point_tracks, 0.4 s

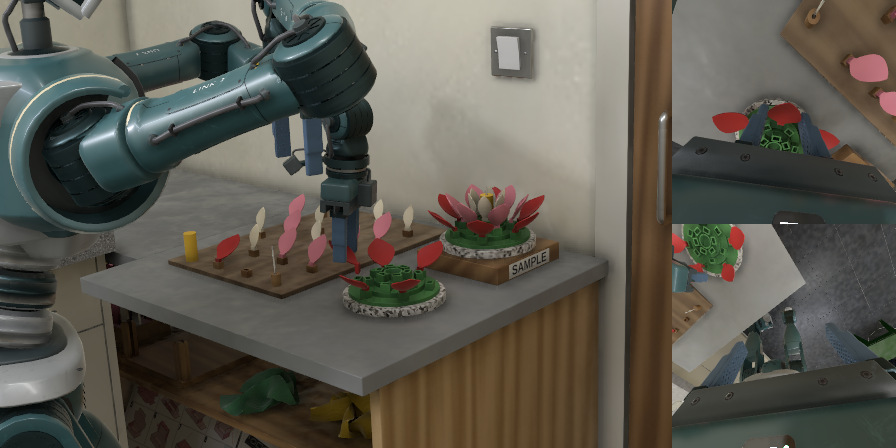R -49 -88 1453, 6 96 28, 36 24 -90, 110. L 14 39 1745, -1 95 30, 32 -28 90, 43. Base. Camera 1472, -6 -96 -28
0: (290.5, 63.0, 1.419)
1: (280.8, 146.1, 1.511)
2: (314.3, 165.2, 1.394)
10: (345.6, 173.9, 1.708)
11: (350.5, 242.2, 1.773)
12: (337.7, 254.5, 1.716)
base: (0.000, 0.000, 0.000)

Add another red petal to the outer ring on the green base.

10: (345.4, 182.2, 1.712)
11: (350.0, 250.4, 1.776)
12: (338.0, 262.2, 1.722)
